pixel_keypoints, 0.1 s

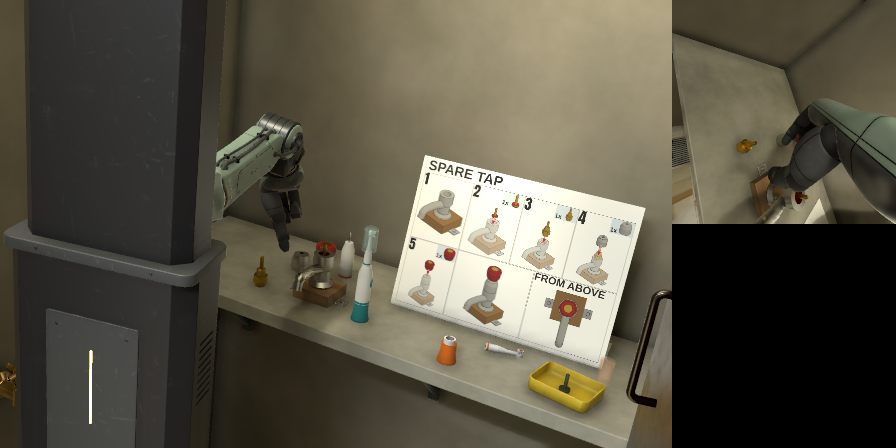R -106 26 1705, 15 93 33, -16 -30 94, 27, tips 20 24 149, 20 88 150, 8 53 89, -13 49 80. Camera 758, 11 -93 -36

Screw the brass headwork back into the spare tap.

R434437500441528504436517500t500501500i500500500m500500500r500500499
